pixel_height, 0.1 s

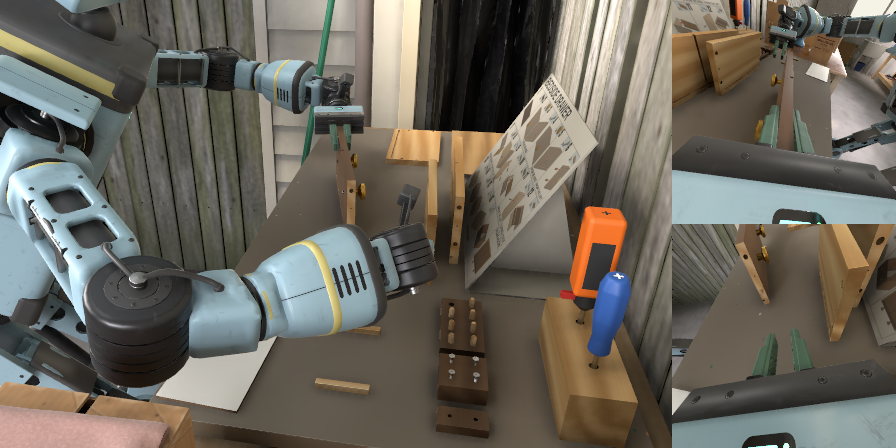R 71 459 771, -5 51 86, 100 3 3, 20. L 11 413 1163, 6 25 -97, -100 -1 -6, 15. Base. Camera 551, 0 46 89, 100 0 0

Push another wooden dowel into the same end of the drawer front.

R395261093471504501500 L341143137501499500485 B500500500
